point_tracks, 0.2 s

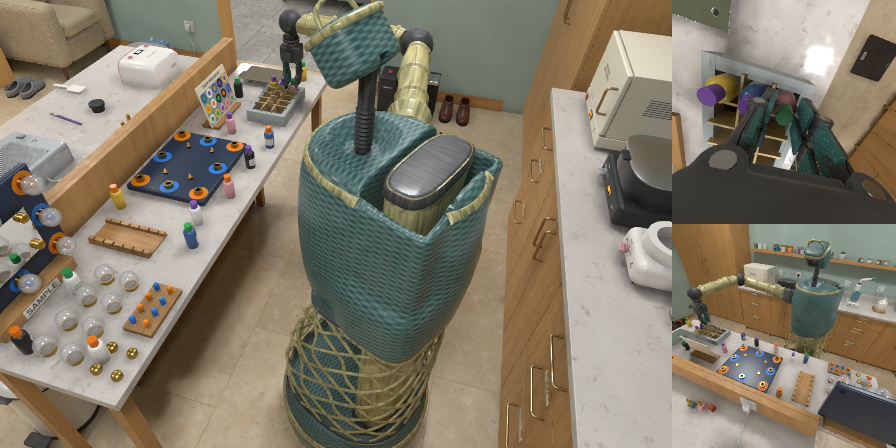R -175 -586 1904, -2 72 70, 96 21 -19, 30. Base. Camera 1015, 2 -71 -70
0: (290.7, 50.0, 1.820)
1: (286.3, 77.8, 1.908)
2: (297.8, 79.7, 1.899)
base: (0.000, 0.000, 0.000)

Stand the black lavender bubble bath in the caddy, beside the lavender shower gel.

0: (290.6, 45.7, 1.807)
1: (286.1, 73.9, 1.896)
2: (297.8, 75.8, 1.886)
